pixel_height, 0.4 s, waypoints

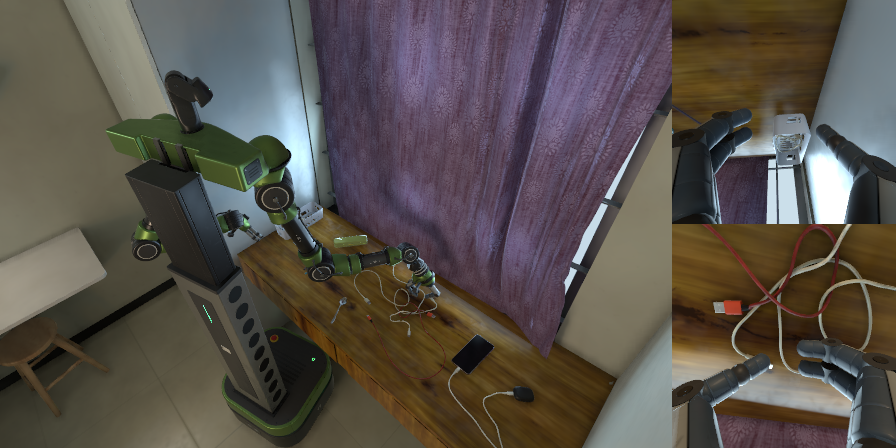R 244 1240 982, 0 100 1, -86 -1 50, 26, tips 0 -22 129, 12 21 130, -12 21 130. L -501 1138 1343, 31 89 35, -60 -11 79, 70, tips 0 44 144, 12 -43 145, -12 -43 145. Base. Camera 1279, -6 64 77, 100 9 0

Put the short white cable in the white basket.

R421295037499499500500t500500500i500500500m500500500 L254232141500500500501t500499500i500500500m500501500 B500500500
